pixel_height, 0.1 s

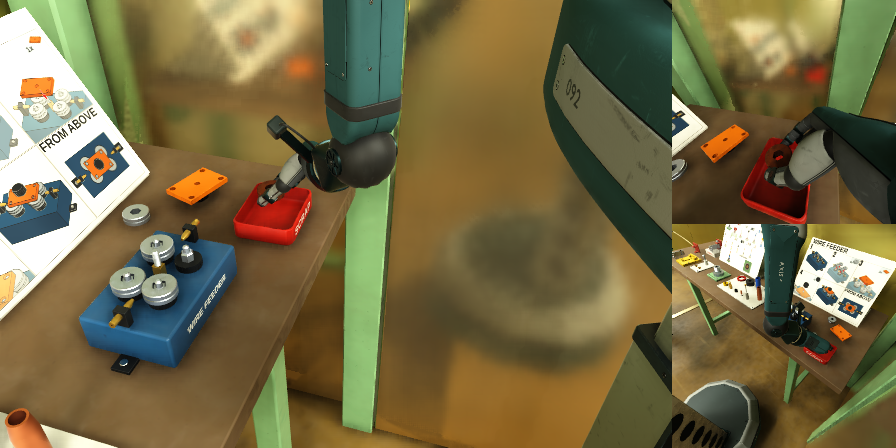R -92 466 690, -69 71 14, 27 7 96, 21, tips 15 21 125, 15 70 125, 7 45 63. Base. Camera 523, 0 61 79, 100 0 0

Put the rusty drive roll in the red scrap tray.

R274199037500501500485t501515497i502485496m500500501 B500500500
